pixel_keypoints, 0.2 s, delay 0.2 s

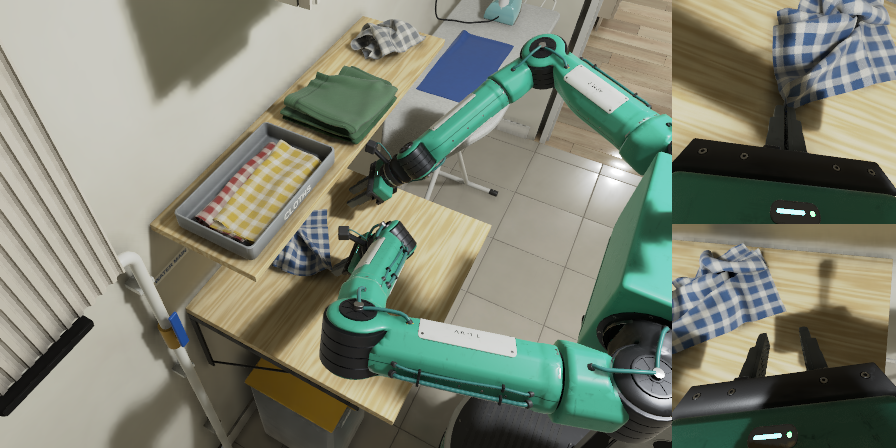R 46 -72 1414, -69 38 61, 14 -76 63, 38. L 5 110 1303, -58 35 74, 34 -72 60, 2. Base. Camera 1110, -1 -64 -77

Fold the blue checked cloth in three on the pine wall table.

R550429501514471500516447500 L532547497503565496500573500 B500500500
